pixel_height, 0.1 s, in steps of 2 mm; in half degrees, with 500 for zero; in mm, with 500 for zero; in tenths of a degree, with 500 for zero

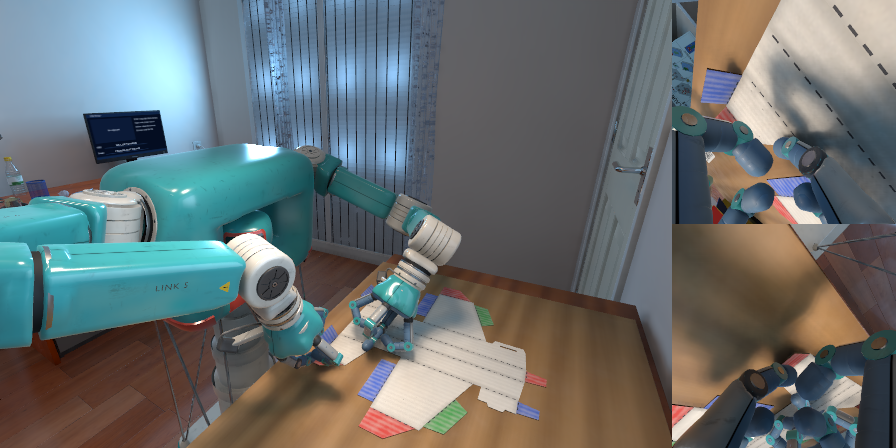R -50 378 433, 22 91 35, 47 -41 78, 2, tips 0 4 120, 19 0 91, 0 19 91, -19 0 91. L 43 400 487, -56 77 -31, 37 57 73, 4, tips 0 -2 123, 19 0 91, 0 -19 91, -19 0 91. Base. Camera 1220, -1 34 94, 100 3 0

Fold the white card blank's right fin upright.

R307370411485500509504t500496503i500500500m500500500r500500500 L367347406502500500524t500524508i500500500m500500500r500500500 B500500500
